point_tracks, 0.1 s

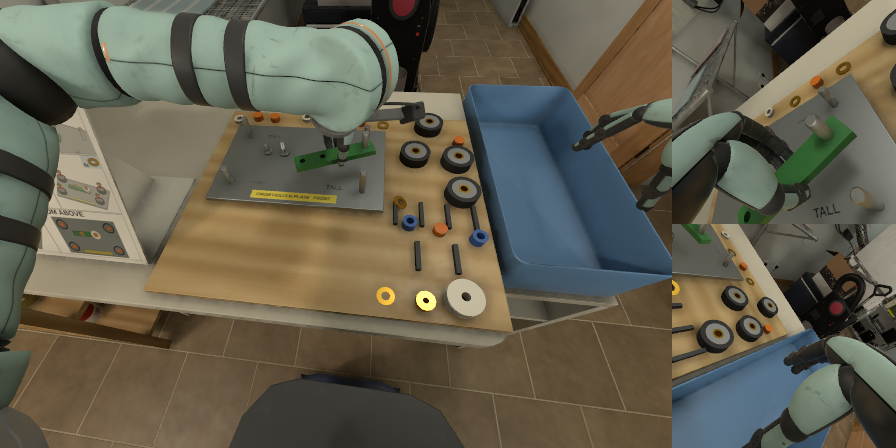R 338 -65 311, 4 52 85, -22 -83 51, 81, tips 13 -10 103, 18 89 104, 3 90 105. L 3 -121 430, 4 53 85, 27 81 -52, 23, tips 13 -21 104, 17 -57 105, 3 -57 105. Base. Head 7 42. Camera 394, -4 -52 -85
0: (743.0, 67.5, 0.208)
1: (647.0, 202.2, 0.285)
2: (582.3, 142.3, 0.337)
3: (0.013, -0.010, 0.103)
4: (0.018, 0.089, 0.104)
5: (0.003, 0.090, 0.105)
10: (333.8, 80.5, 0.329)
11: (340.3, 160.3, 0.419)
12: (333.4, 143.3, 0.442)
13: (0.013, -0.021, 0.104)
14: (0.017, -0.057, 0.105)
15: (0.003, -0.057, 0.105)
base: (0.000, 0.000, 0.000)
head: (0.127, 0.730)

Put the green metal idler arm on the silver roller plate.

0: (741.7, 68.4, 0.209)
1: (646.5, 202.6, 0.286)
2: (582.0, 142.8, 0.337)
10: (317.8, 86.1, 0.359)
11: (326.7, 156.1, 0.454)
12: (321.6, 145.8, 0.469)
13: (0.014, -0.036, 0.100)
14: (0.017, -0.047, 0.102)
15: (0.003, -0.051, 0.103)
